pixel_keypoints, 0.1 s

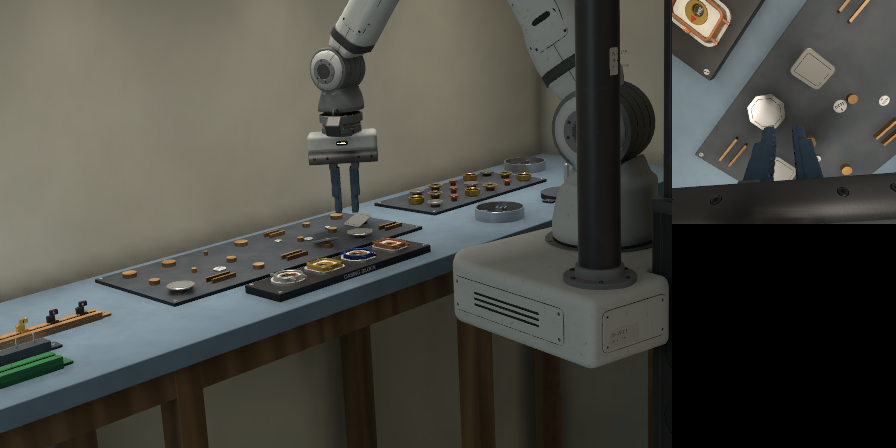R 18 -31 1837, 7 97 23, -100 6 6, 16. Camera 454, -6 -97 -23

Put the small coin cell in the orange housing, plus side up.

R491367524506472521486472527
